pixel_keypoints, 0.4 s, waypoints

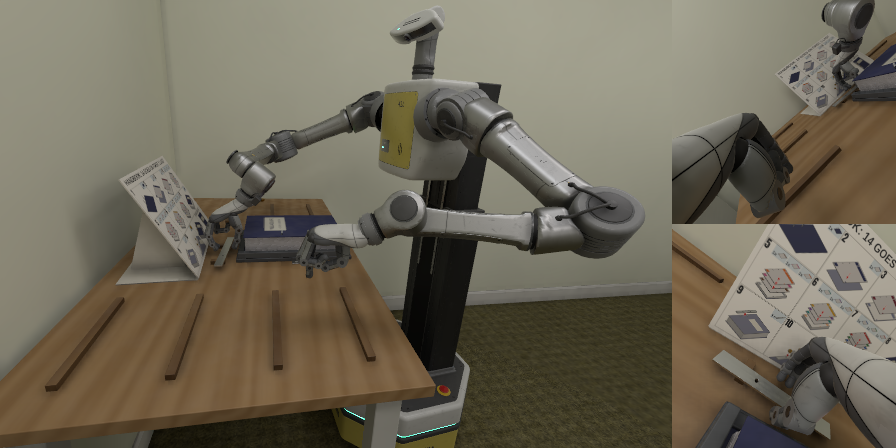R -340 65 1019, -5 95 32, -99 0 -15, 36, tips 14 24 134, 25 77 135, 7 76 135, -11 44 71. L -52 103 695, -43 85 30, 90 42 8, 0, tips 22 -47 87, 19 -52 134, 6 -47 80, -11 -43 72. Base. Camera 1180, 6 -95 -31

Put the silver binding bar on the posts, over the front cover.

R387480504397535503382535504t500501500m500499500r500500499 L498499500479575500470569500t500500500i500500500m500501501r500500500 B500500500
